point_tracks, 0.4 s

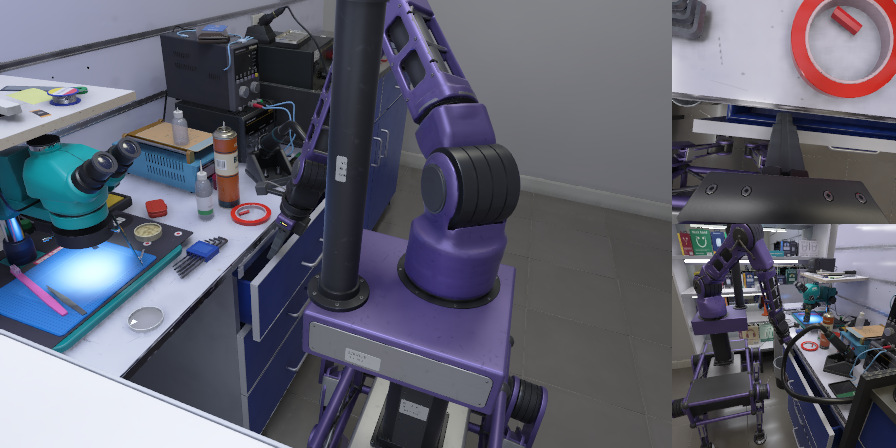R -146 69 1088, -40 70 59, 33 -49 81, 0. Camera 1333, 6 -85 -53
0: (289.7, 215.9, 1.017)
1: (269.9, 255.2, 1.080)
2: (273.7, 250.5, 1.096)

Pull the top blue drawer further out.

0: (317.8, 222.7, 1.004)
1: (298.7, 265.5, 1.061)
2: (300.8, 260.3, 1.078)
